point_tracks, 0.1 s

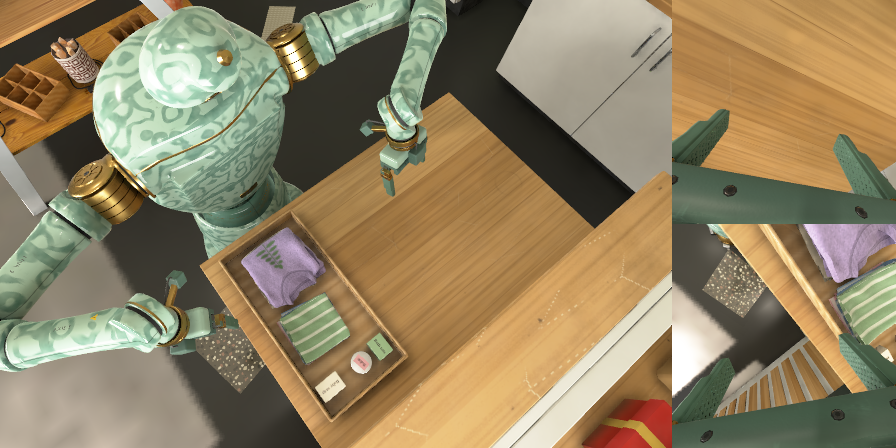R -267 220 814, 18 31 93, 96 -26 -9, 110. L 168 -121 950, 20 49 85, 65 -72 26, 110. Base. Camera 1011, -1 -34 -94
0: (173.0, 325.8, 0.702)
1: (176.3, 337.4, 0.820)
2: (235.0, 322.3, 0.808)
10: (402.0, 139.5, 0.849)
11: (420.9, 154.7, 0.967)
12: (388.4, 191.5, 0.934)
base: (0.000, 0.000, 0.000)

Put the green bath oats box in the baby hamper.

done
